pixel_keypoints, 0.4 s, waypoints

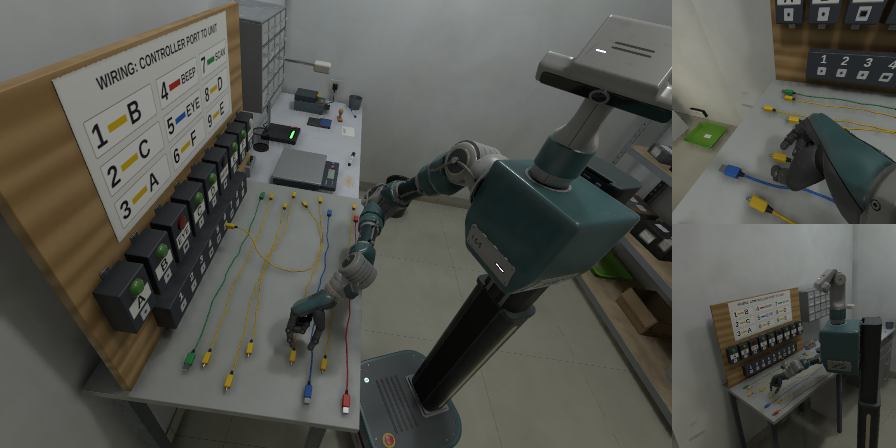R -82 288 770, -17 98 6, -99 -17 -3, 15, tips 15 26 125, 15 69 125, 6 43 74, -10 40 66, -22 39 59. Base. Camera 1562, 15 -75 -65

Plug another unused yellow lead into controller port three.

R463620527464691527448688526t500500500i500500500m500500500r500500500l500500500 B500500500
